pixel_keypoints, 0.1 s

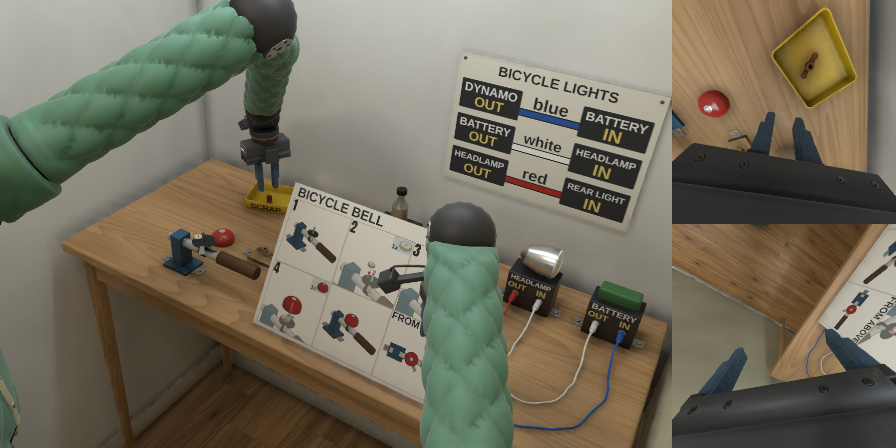R 149 190 939, -4 84 55, -19 -54 82, 110. L -168 -98 1625, 1 85 53, 90 -24 37, 26. Base. Camera 917, 4 -84 -55

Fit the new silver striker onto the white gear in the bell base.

R613599499618747499589651499 L426391473439454474423463470 B500500500
